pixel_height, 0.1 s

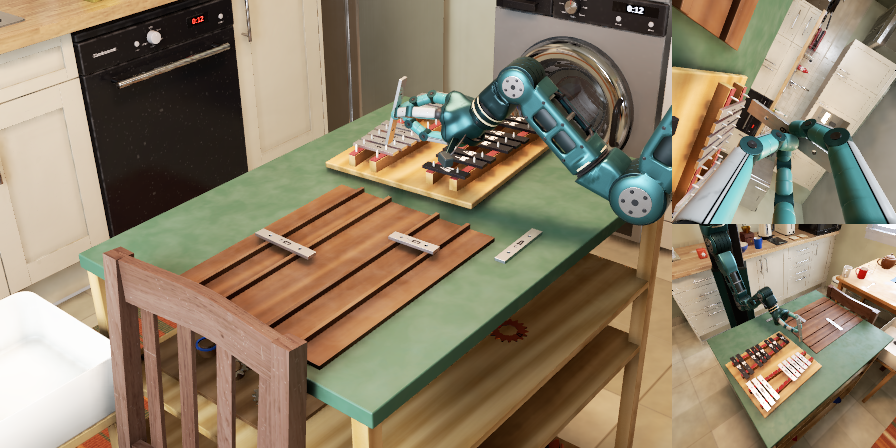R 90 653 1568, -83 14 53, -10 -99 10, 11, tips 0 10 142, 13 8 152, -14 8 152. Base. Camera 802, -2 48 87, 100 5 0

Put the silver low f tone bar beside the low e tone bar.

R407112144475522516489t500500500i475486483m525486483 B500500500
